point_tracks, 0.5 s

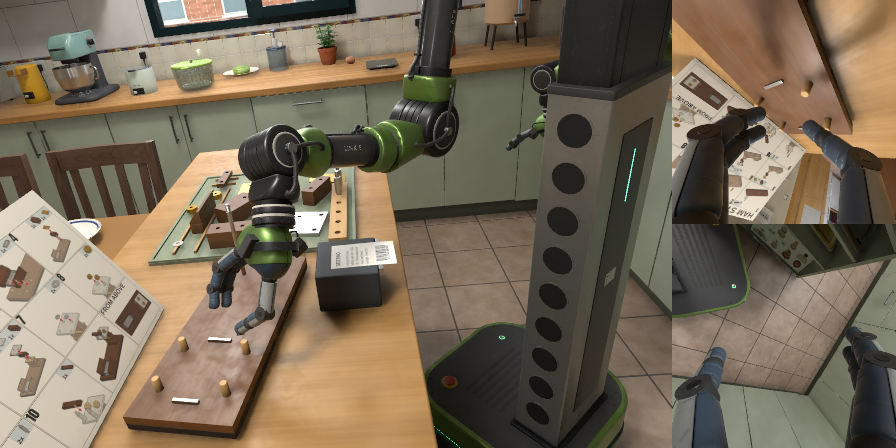R 553 -179 1322, -14 66 74, -58 -66 48, 126, tips 0 -75 146, 12 74 147, -12 74 147. L -152 128 687, -48 82 30, 63 56 -54, 40, tips 0 29 145, 12 -28 147, -12 -27 147. Base. Camera 1386, -11 -87 -47
0: (552.1, 124.6, 1.234)
1: (552.2, 175.2, 1.288)
2: (511.8, 144.1, 1.357)
3: (0.000, -0.075, 0.146)
4: (0.012, 0.074, 0.147)
5: (-0.012, 0.074, 0.147)
10: (267.0, 244.1, 0.651)
11: (241.8, 324.3, 0.671)
12: (221.0, 297.1, 0.704)
13: (0.000, 0.029, 0.145)
14: (0.012, -0.028, 0.147)
15: (-0.012, -0.027, 0.147)
base: (0.000, 0.000, 0.000)

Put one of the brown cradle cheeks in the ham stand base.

0: (552.0, 124.6, 1.233)
1: (552.1, 175.2, 1.288)
2: (511.7, 144.1, 1.357)
10: (198.7, 184.7, 0.714)
11: (196.3, 258.6, 0.757)
12: (195.8, 235.1, 0.805)
13: (0.000, 0.030, 0.145)
14: (0.012, -0.030, 0.147)
15: (-0.012, -0.029, 0.147)
